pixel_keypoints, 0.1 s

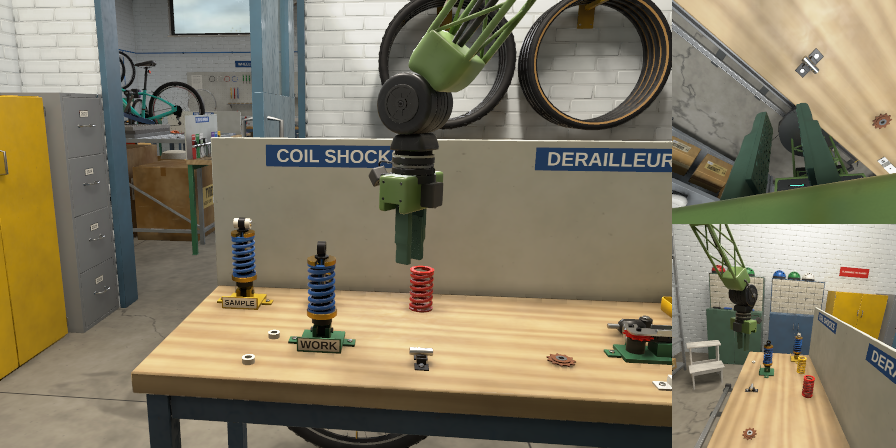R 115 60 845, -1 98 21, 63 -16 76, 26. Base. Camera 429, 0 -98 -21

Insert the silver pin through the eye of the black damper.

R586477529578592526588580530 B500500500
